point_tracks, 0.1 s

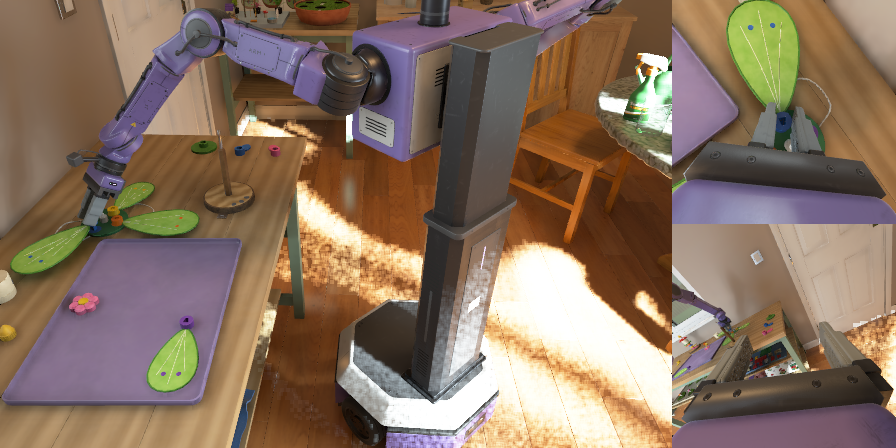R 321 -490 1568, -99 1 13, 12 -32 94, 94. L -588 -16 1212, -44 89 14, -67 -42 61, 24. Base. Camera 1507, -1 -81 -58
0: (479.7, 61.4, 1.552)
1: (440.8, 63.9, 1.515)
2: (438.3, 63.0, 1.622)
10: (106.0, 170.5, 1.195)
11: (83.5, 212.3, 1.225)
12: (90.4, 220.1, 1.198)
base: (0.000, 0.000, 0.000)

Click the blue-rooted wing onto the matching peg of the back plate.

0: (479.7, 61.4, 1.552)
1: (440.8, 63.9, 1.514)
2: (438.3, 63.0, 1.622)
10: (106.6, 170.8, 1.197)
11: (86.0, 214.6, 1.220)
12: (89.1, 218.2, 1.207)
